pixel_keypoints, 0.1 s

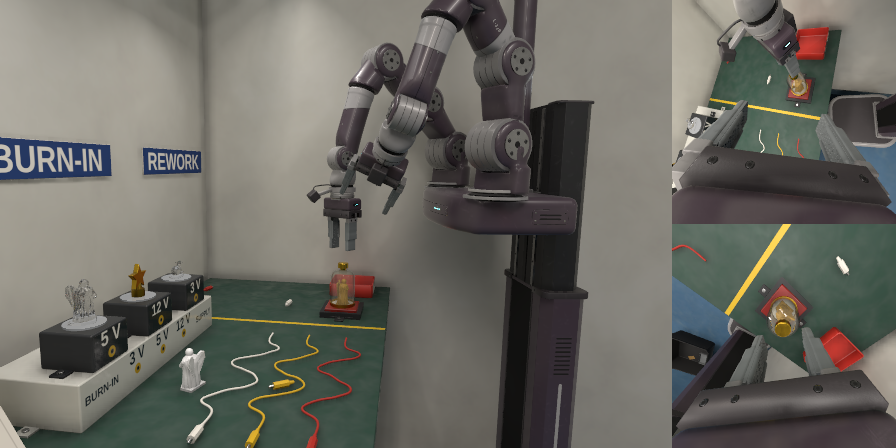R 16 54 1197, 0 99 13, -69 -9 71, 49. L 66 -60 1012, -30 64 71, 90 43 -1, 94. Camera 393, 1 -99 -13

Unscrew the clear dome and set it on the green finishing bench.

R506463496514534497496529496 L549398500552475500506442500
